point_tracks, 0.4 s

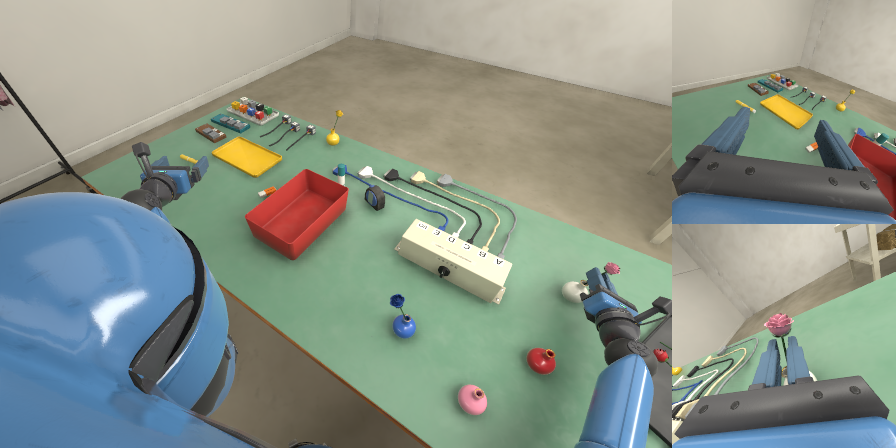R 633 128 770, 33 -58 74, 86 51 1, 14. L -388 -157 815, 0 -56 83, 100 0 1, 92. Base. Head 36 47. Camera 740, 0 -68 -73
0: (612.2, 315.2, 0.681)
1: (590.8, 272.2, 0.770)
2: (602.7, 279.4, 0.770)
10: (162.8, 183.5, 0.716)
11: (205.3, 161.9, 0.816)
12: (161.7, 161.8, 0.815)
base: (0.000, 0.000, 0.000)
head: (0.627, 0.821)

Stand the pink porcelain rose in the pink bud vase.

0: (612.6, 314.9, 0.680)
1: (593.3, 273.4, 0.769)
2: (600.5, 277.7, 0.770)
10: (162.7, 183.5, 0.716)
11: (205.2, 161.9, 0.816)
12: (161.6, 161.9, 0.815)
head: (0.625, 0.822)
